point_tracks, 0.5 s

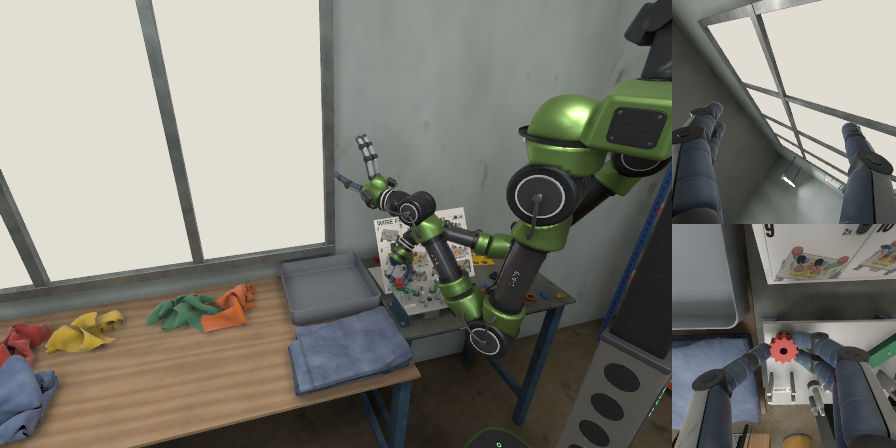R 240 216 1369, 2 89 45, 94 -17 30, 22, tips 0 -22 144, 12 17 146, -12 17 146. L 36 -177 994, -59 -79 19, -45 52 73, 126, tips 0 75 145, 12 -74 147, -12 -74 147. Base. Camera 924, -1 -89 -45
0: (400.5, 253.2, 1.315)
1: (393.6, 281.6, 1.363)
2: (403.5, 279.2, 1.375)
3: (0.000, -0.022, 0.144)
4: (0.012, 0.017, 0.146)
5: (-0.012, 0.017, 0.146)
10: (375.0, 191.9, 0.970)
11: (336.2, 174.5, 1.047)
12: (361.7, 139.9, 0.940)
13: (0.000, 0.075, 0.145)
14: (0.012, -0.074, 0.147)
15: (-0.012, -0.074, 0.147)
base: (0.000, 0.000, 0.000)

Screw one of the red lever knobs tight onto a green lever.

0: (400.9, 253.0, 1.313)
1: (392.3, 280.4, 1.367)
2: (404.8, 280.0, 1.369)
3: (0.000, -0.025, 0.144)
4: (0.012, 0.021, 0.146)
5: (-0.012, 0.021, 0.146)
10: (375.2, 191.8, 0.970)
11: (336.4, 174.4, 1.046)
12: (362.0, 139.8, 0.940)
